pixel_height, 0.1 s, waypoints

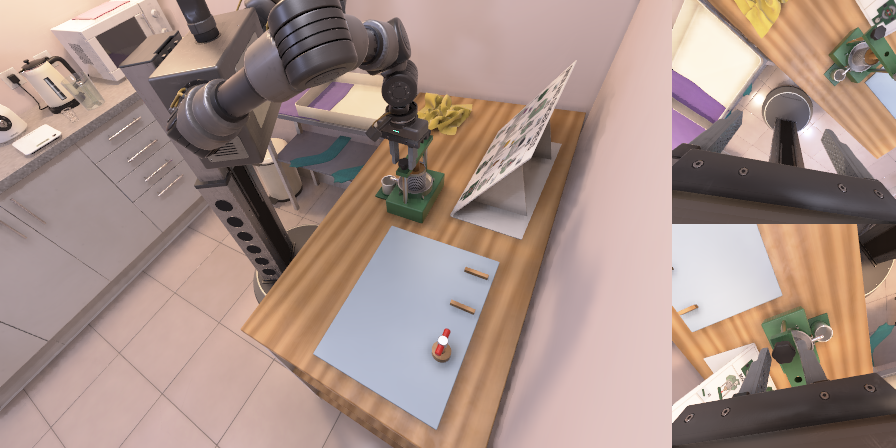R 65 557 648, 0 100 0, -77 0 64, 38. L -51 353 972, 0 100 0, -7 0 -100, 110. Camera 766, -15 76 64, 98 19 0

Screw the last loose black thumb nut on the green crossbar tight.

R403160208500464500500 L342033413
